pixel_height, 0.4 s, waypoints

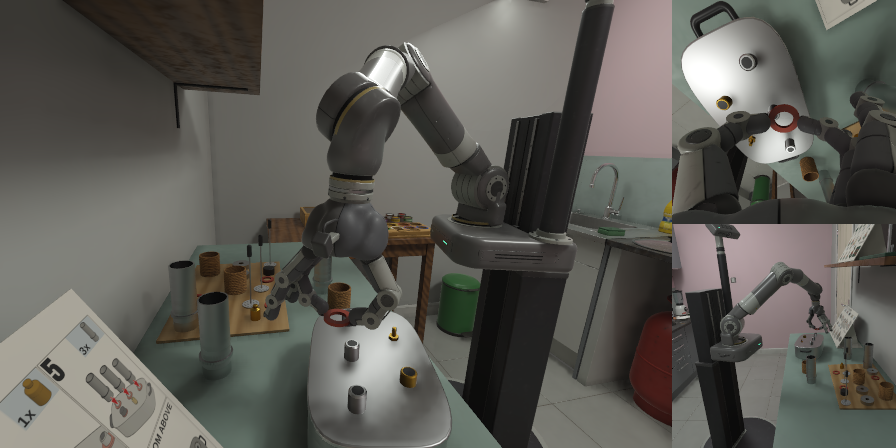R 12 241 412, -5 100 2, -92 -5 39, 33, tips 0 -29 158, 30 94 176, 0 27 160, -30 94 176. Base. Camera 419, 1 24 97, 100 -4 0

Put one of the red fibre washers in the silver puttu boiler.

R359355170500460500485t500506498i500501500m500492497r500500500
